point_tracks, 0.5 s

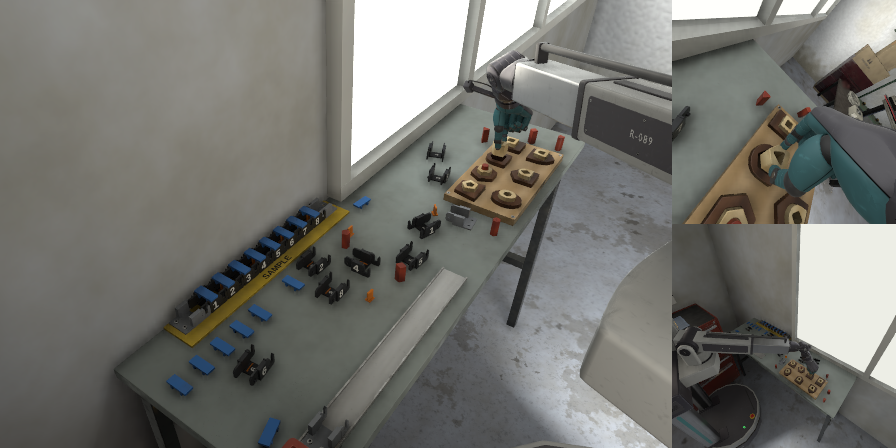R 413 -206 1378, -2 87 50, 55 -41 73, 8, tips 15 27 122, 15 68 123, 7 32 70, -8 28 65, -17 31 57. Base. Camera 761, 0 -79 -62
0: (509.4, 93.4, 1.318)
1: (498.7, 142.3, 1.368)
2: (502.5, 138.9, 1.388)
3: (0.015, 0.027, 0.122)
4: (0.015, 0.068, 0.123)
5: (0.007, 0.032, 0.070)
6: (-0.008, 0.028, 0.065)
7: (-0.017, 0.031, 0.057)
base: (0.000, 0.000, 0.000)

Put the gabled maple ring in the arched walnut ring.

0: (508.6, 94.3, 1.319)
1: (498.7, 142.7, 1.372)
2: (501.3, 140.2, 1.387)
3: (0.017, 0.045, 0.116)
4: (0.017, 0.051, 0.119)
5: (0.007, 0.032, 0.071)
6: (-0.008, 0.029, 0.063)
7: (-0.016, 0.030, 0.058)
